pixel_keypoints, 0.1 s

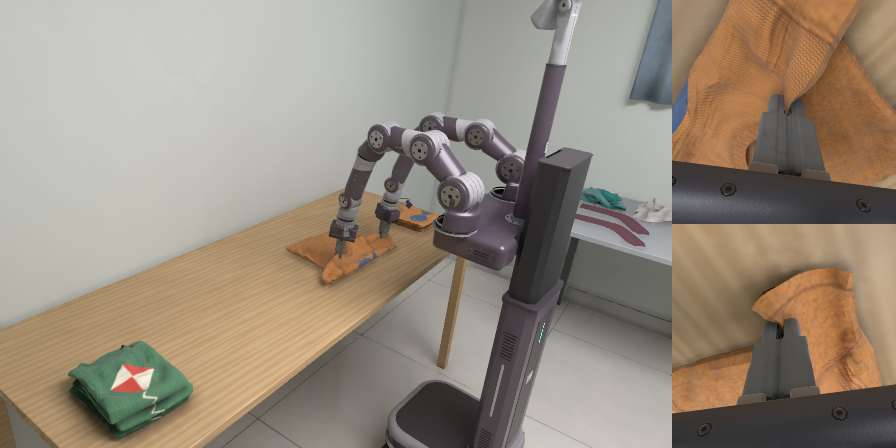R 188 41 2087, -16 88 45, 54 46 -70, 4. L 11 107 1891, -17 86 49, -97 -24 8, 3. Base. Camera 920, 7 -91 -41

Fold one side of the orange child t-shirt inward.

R555473494547511493549513497 L512498493503539494507541494 B500500500
